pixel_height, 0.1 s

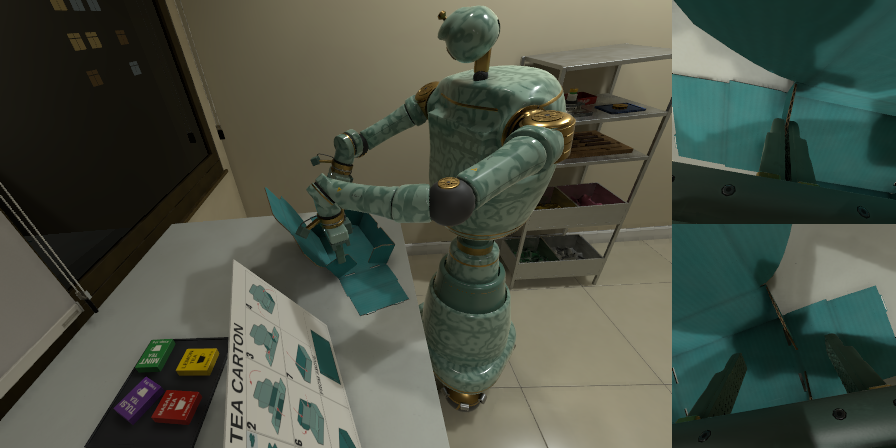R -85 515 912, -39 91 -12, -19 5 98, 80. L -57 554 683, 6 100 2, -29 0 96, 2. Base. Camera 631, -7 54 84, 99 13 0

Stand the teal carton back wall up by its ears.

R333201122486540489500 L344257071495498514498 B500500500
